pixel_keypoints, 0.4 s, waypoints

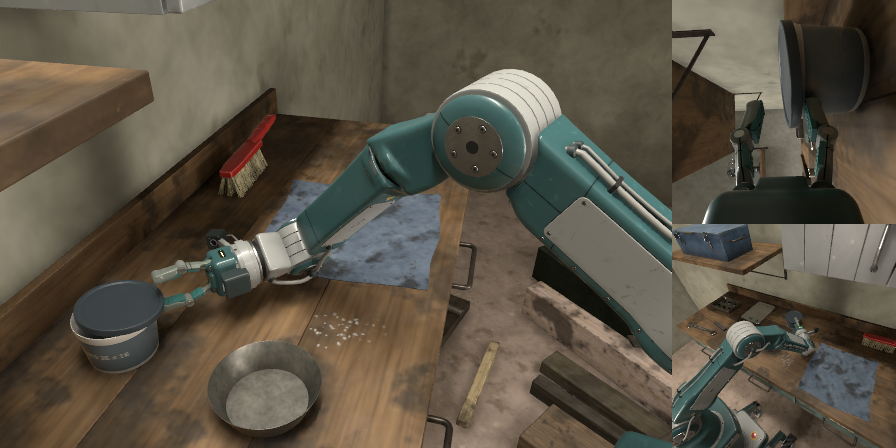R -226 87 709, -88 27 -38, 3 84 54, 34. Camera 523, -2 -85 -53

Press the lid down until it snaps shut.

R421546501
